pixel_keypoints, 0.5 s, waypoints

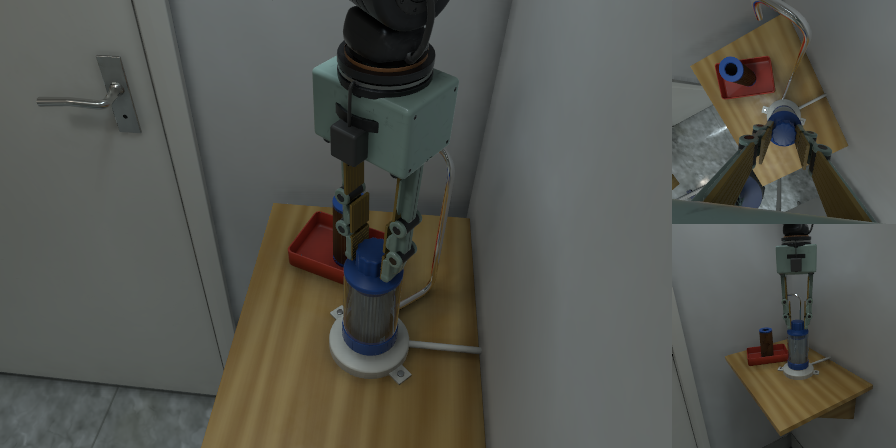R 48 31 706, 1 72 69, 74 46 -49, 43. Camera 711, 0 -72 -69

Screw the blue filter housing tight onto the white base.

R543423501522519500554555502
